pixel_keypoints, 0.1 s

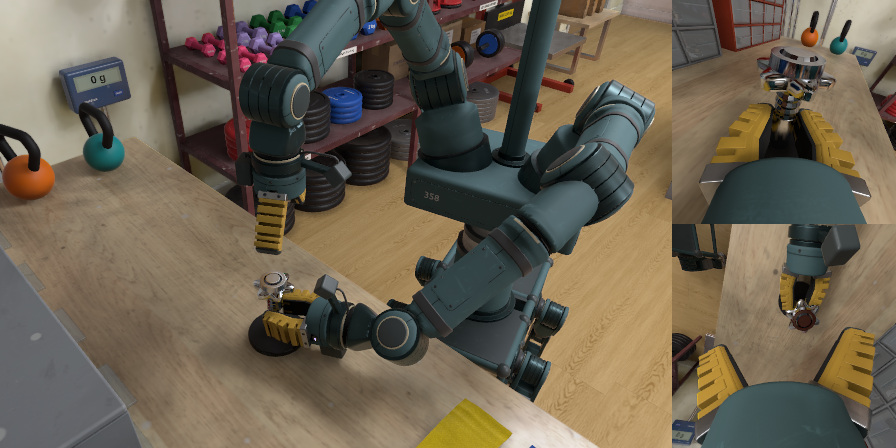R -77 2 760, -1 81 59, -20 57 -80, 87. L -87 136 818, -90 -11 43, 42 -54 73, 22. Camera 647, 1 -81 -59

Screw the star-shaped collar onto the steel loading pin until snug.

R447372504462454506441519502 L516648476445622464438641475
